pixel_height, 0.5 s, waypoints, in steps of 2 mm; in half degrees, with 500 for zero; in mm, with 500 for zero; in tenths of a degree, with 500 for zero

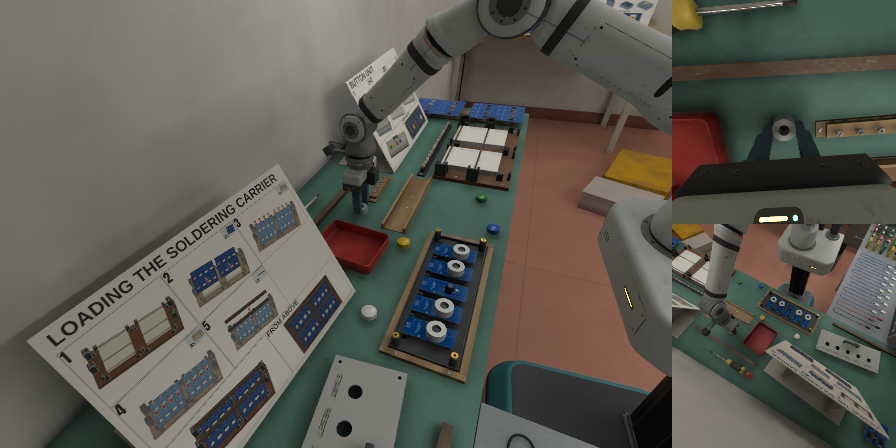R 31 549 791, 0 100 0, 44 0 90, 32. Base. Camera 1370, -4 61 79, 100 6 0

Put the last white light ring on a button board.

R363193431500500501494 B500500500
